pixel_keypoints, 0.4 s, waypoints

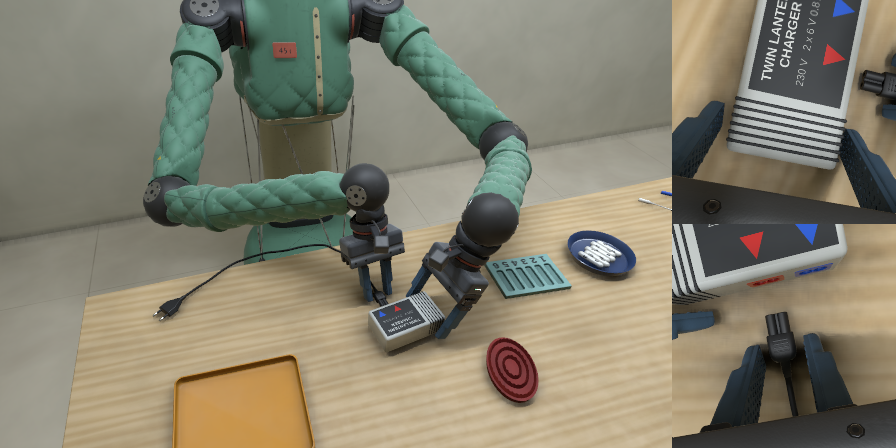R 80 129 884, 14 93 35, -91 26 -32, 31. L 167 161 835, -40 81 43, -41 -58 70, 89. Camera 1478, 0 -77 -64

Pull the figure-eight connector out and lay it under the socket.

R532504495552584496527597494 L628546495576591496612658491
